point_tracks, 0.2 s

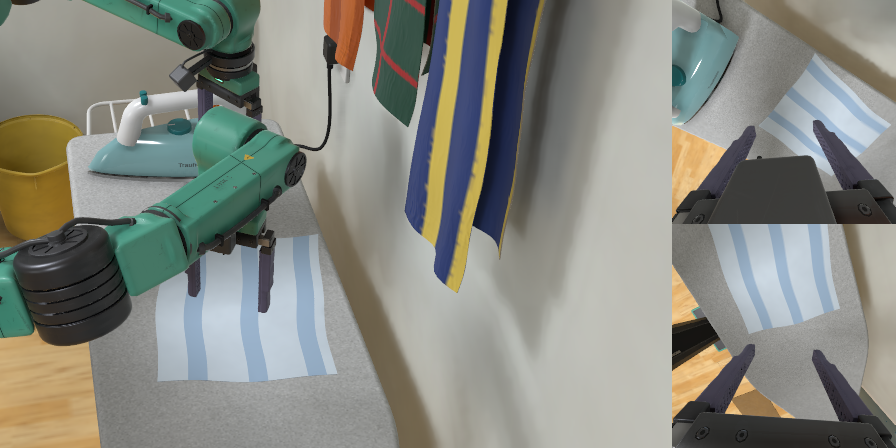R -133 87 1343, -6 78 62, 96 21 -16, 80. L -155 -107 1564, -6 78 62, 76 44 -48, 80. Camera 1954, 6 -78 -62
0: (228.1, 217.0, 1.268)
1: (190.2, 284.0, 1.351)
2: (266.3, 301.4, 1.334)
10: (228.2, 78.0, 1.489)
11: (252.9, 163.8, 1.540)
12: (203.9, 135.5, 1.587)

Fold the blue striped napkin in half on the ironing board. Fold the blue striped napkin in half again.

0: (232.0, 220.8, 1.288)
1: (205.4, 276.0, 1.388)
2: (260.4, 314.1, 1.338)
10: (231.0, 92.7, 1.497)
11: (259.2, 175.1, 1.552)
12: (204.1, 151.0, 1.591)
